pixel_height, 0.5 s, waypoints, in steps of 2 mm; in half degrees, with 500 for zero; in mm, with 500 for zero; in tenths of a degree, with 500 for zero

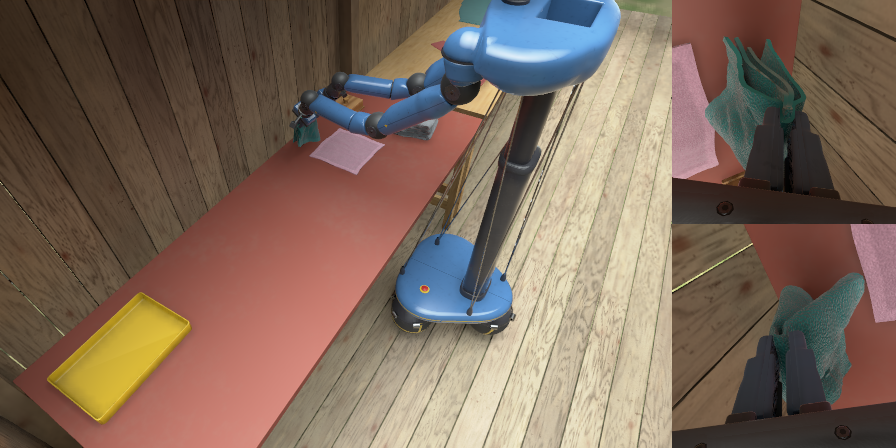R -130 1079 1705, -53 82 22, 57 54 -62, 11. L -193 1078 1633, -27 81 51, -65 -55 52, 9. Base. Camera 2055, -2 73 69, 100 3 0

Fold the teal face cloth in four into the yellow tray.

R314113488500500500496 L299122488500500500496 B499574499
